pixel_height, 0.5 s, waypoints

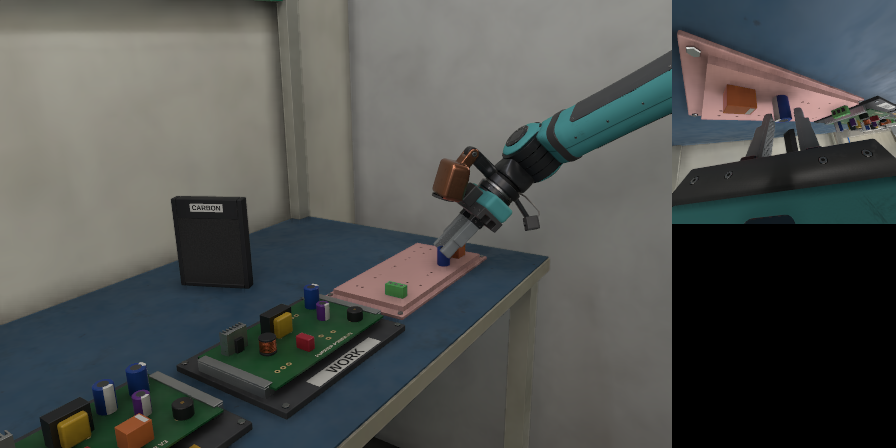R 180 342 996, -70 71 -10, 14 0 -99, 28. Camera 391, -1 28 96, 100 4 0

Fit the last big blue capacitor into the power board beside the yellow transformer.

R444245049500500500486
